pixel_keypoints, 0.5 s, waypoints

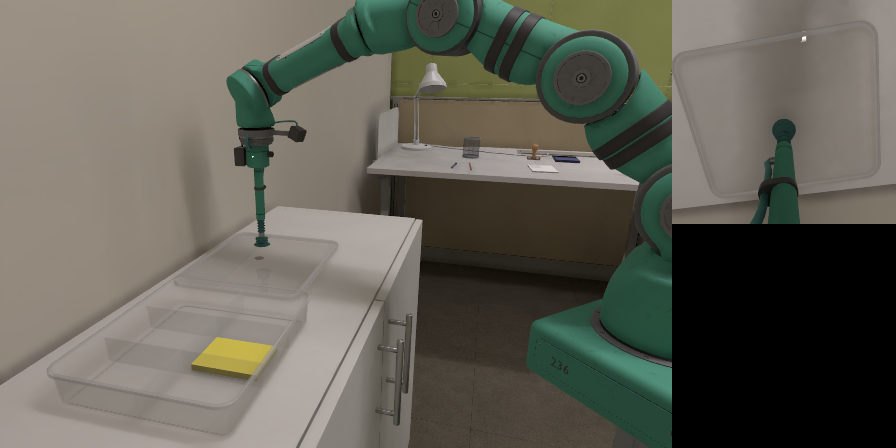R -151 42 1003, 0 95 30, -26 29 -92, 40. Camera 389, 0 -95 -31

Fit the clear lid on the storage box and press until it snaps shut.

R424445499432523500421537500
